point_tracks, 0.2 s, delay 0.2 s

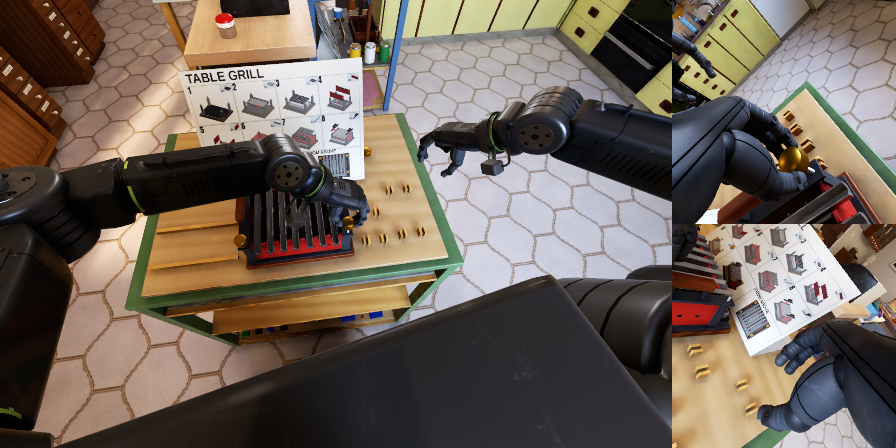R 200 -122 553, -7 44 89, -68 -68 28, 40, tips 12 13 104, 20 66 105, 6 66 105, -9 34 55, -18 32 50. L 27 -5 555, 5 52 86, -99 14 -2, 19, tips 13 -21 104, 20 -54 106, 5 -52 106, -8 -36 48, -19 -34 44. Base. Head -18 59. Camera 628, 0 -51 -86
0: (462.4, 116.6, 0.446)
1: (445.1, 172.6, 0.545)
2: (421.9, 154.3, 0.562)
3: (0.012, 0.013, 0.104)
4: (0.020, 0.066, 0.105)
5: (0.006, 0.066, 0.105)
6: (-0.009, 0.034, 0.055)
7: (-0.018, 0.032, 0.050)
10: (347.1, 182.7, 0.453)
11: (338.6, 221.7, 0.555)
12: (357.5, 218.9, 0.556)
13: (0.013, -0.021, 0.104)
14: (0.020, -0.054, 0.106)
15: (0.005, -0.052, 0.106)
16: (-0.008, -0.036, 0.048)
17: (-0.019, -0.034, 0.044)
base: (0.000, 0.000, 0.000)
head: (-0.313, 1.035)

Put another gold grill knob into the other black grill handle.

0: (462.3, 116.6, 0.446)
1: (445.1, 172.6, 0.545)
2: (421.9, 154.2, 0.562)
5: (0.006, 0.067, 0.105)
10: (346.2, 184.7, 0.460)
11: (341.9, 222.5, 0.562)
12: (353.6, 220.7, 0.563)
13: (0.014, -0.029, 0.103)
14: (0.019, -0.049, 0.104)
15: (0.005, -0.051, 0.104)
17: (-0.018, -0.034, 0.044)
